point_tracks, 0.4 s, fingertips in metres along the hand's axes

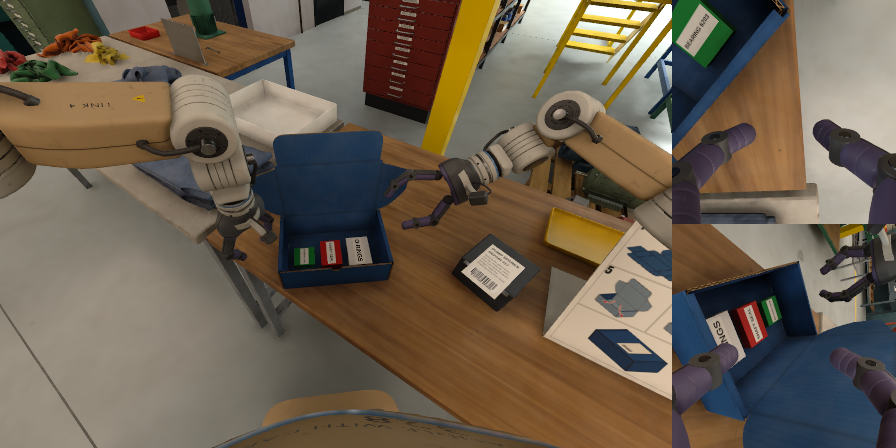R 128 -30 537, -85 43 29, -52 -73 -44, 65, tips 0 -41 146, 0 41 147. L -175 45 564, -7 54 84, -62 63 -46, 40, tips 0 29 146, 0 -28 147. Base. Head -6 50. Camera 567, 0 -64 -77
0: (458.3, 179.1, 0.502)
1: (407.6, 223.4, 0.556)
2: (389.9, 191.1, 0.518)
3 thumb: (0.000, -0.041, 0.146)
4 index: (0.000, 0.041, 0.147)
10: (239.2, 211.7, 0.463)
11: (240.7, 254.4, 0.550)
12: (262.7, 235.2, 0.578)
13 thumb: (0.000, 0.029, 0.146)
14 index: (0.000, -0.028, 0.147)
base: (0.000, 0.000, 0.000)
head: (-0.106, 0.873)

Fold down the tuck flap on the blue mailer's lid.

0: (461.8, 173.7, 0.502)
1: (405.9, 213.1, 0.548)
2: (393.2, 180.2, 0.519)
3 thumb: (0.000, -0.036, 0.146)
4 index: (0.000, 0.032, 0.146)
10: (230.4, 205.7, 0.474)
11: (247.9, 254.3, 0.554)
12: (267.2, 231.0, 0.582)
13 thumb: (0.000, 0.030, 0.146)
14 index: (0.000, -0.030, 0.146)
